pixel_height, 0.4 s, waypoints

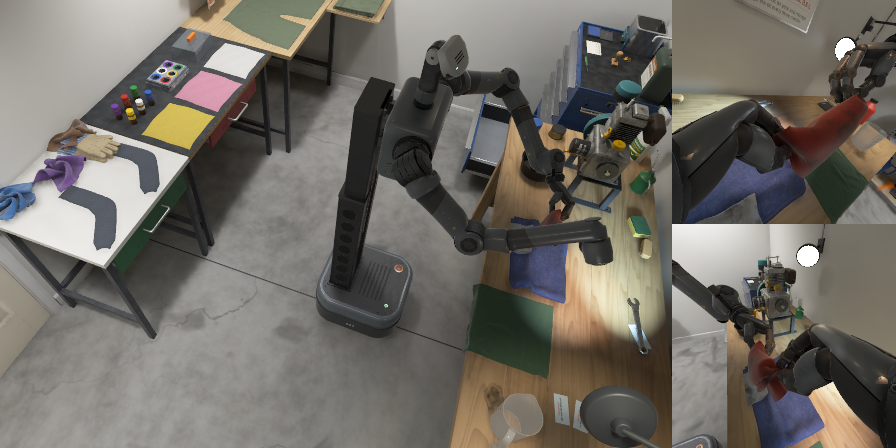R 847 1185 870, -26 82 52, 85 -5 52, 0, tips 15 46 120, 25 59 124, 6 60 124, -13 55 121. L 875 1269 998, -46 57 -68, -84 -5 53, 0, tips 16 -43 121, 24 -57 125, 6 -55 124, -13 -49 121. Base. Camera 1531, 5 80 59, 100 -6 0

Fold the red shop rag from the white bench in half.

R566232346500499499500t506525486i498482492m500491496r500501500 L552217263500500500500t505473485i498522489m500510495r500500500 B500500499
